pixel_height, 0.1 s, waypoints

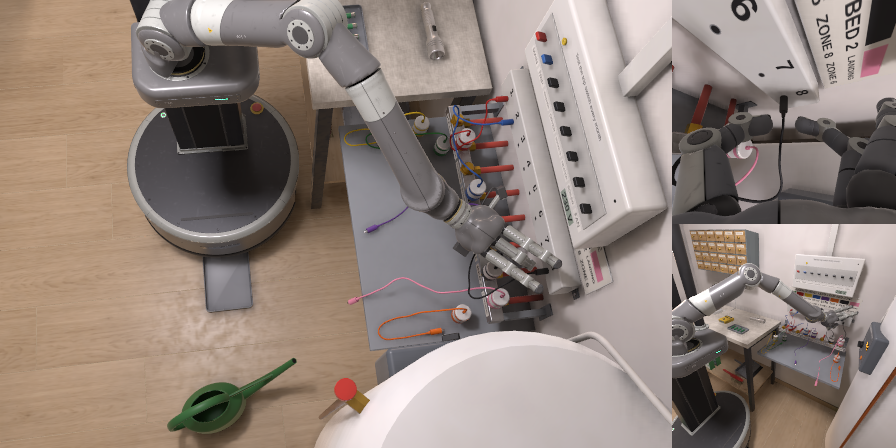R 490 1328 361, 83 32 -45, 7 -87 -49, 27, tips 0 -26 157, 30 120 161, 0 24 160, -30 121 160. Base. Camera 1597, 6 95 31, 100 -6 0

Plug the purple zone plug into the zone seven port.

R505249284500499500501t500500500i500504497m500501500r500503497 B500500500
